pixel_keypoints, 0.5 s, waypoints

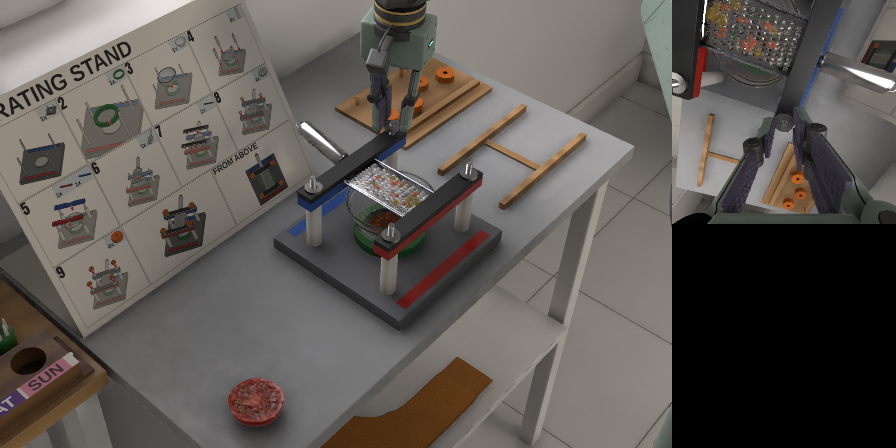R 77 -146 1237, 0 73 68, -92 -27 28, 21. Base. Camera 882, 0 -73 -68

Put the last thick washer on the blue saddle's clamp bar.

R560232507569351507543342506 B500500500
